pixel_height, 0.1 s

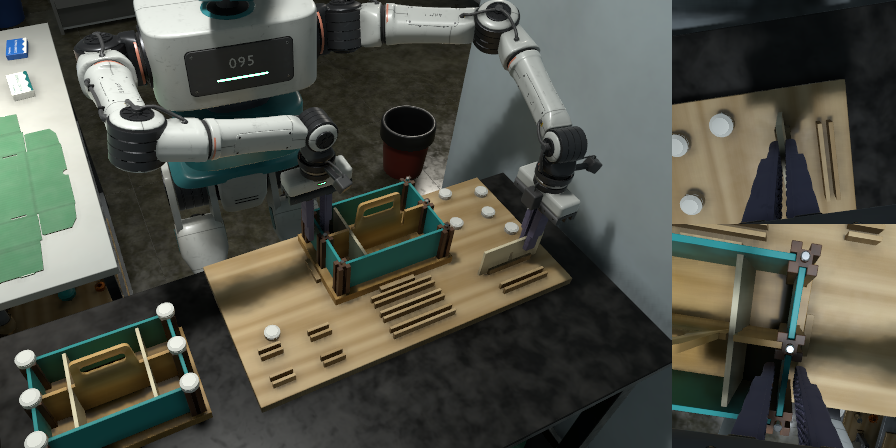R -18 887 830, 0 100 0, -90 0 -44, 22. L 425 912 832, 0 100 0, 43 0 -90, 5. Base. Camera 986, 2 72 69, 100 -2 0

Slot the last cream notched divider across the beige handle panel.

R316228103 L527239079500500500495 B500500500
